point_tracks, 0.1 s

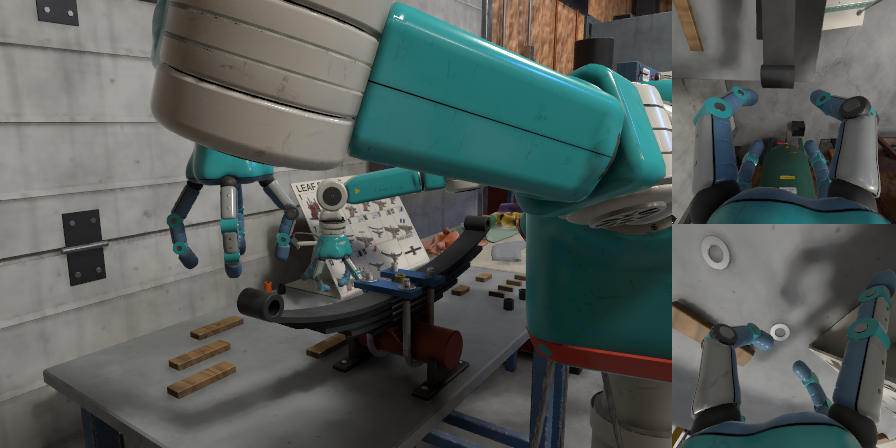R -5 146 1155, 2 99 17, 67 -14 73, 33, tips 0 -23 111, 95 0 110, 0 23 111, -96 0 109. L -103 31 531, 4 98 18, 99 -6 12, 77, tips 0 45 123, 45 0 123, 0 -45 123, -45 0 123. Base. Camera 381, -3 -98 -17
0: (331.5, 235.5, 1.135)
1: (324.7, 290.6, 1.136)
2: (340.5, 285.1, 1.174)
3: (0.000, -0.023, 0.111)
4: (0.095, 0.000, 0.110)
5: (0.000, 0.023, 0.111)
6: (-0.096, 0.000, 0.109)
10: (226.7, 135.5, 0.510)
11: (282.0, 249.9, 0.537)
12: (187.2, 256.1, 0.525)
13: (0.000, 0.045, 0.123)
14: (0.045, 0.000, 0.123)
15: (0.000, -0.045, 0.123)
16: (-0.045, 0.000, 0.123)
base: (0.000, 0.000, 0.000)

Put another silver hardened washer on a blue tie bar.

0: (331.5, 237.8, 1.134)
1: (324.5, 292.9, 1.135)
2: (340.7, 287.3, 1.174)
3: (0.000, -0.024, 0.111)
4: (0.096, 0.000, 0.109)
5: (0.000, 0.024, 0.111)
10: (226.8, 135.5, 0.510)
11: (282.0, 249.9, 0.537)
12: (187.4, 256.0, 0.525)
